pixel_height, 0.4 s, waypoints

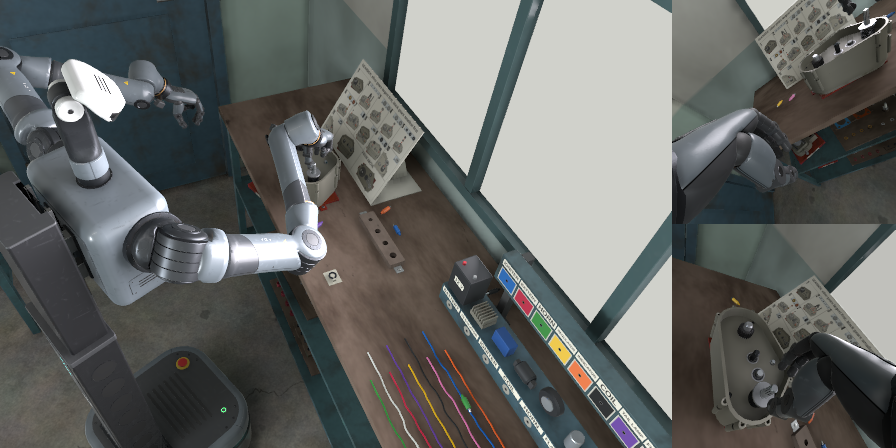R -8 1115 1249, 0 100 1, 45 -1 89, 43, tips 17 16 124, 26 76 125, 6 76 125, -13 40 67. L -401 1130 1411, 1 100 0, -82 1 -57, 22, tips 17 -27 124, 25 -66 124, 6 -66 125, -13 -40 66. Base. Camera 1303, 4 75 66, 100 -5 0

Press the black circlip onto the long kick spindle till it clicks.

R314156190499500500503t500494501i501509502m500490495r500500500 L189121173500500500501t501501499i500500500m500500500r500500499 B500500500
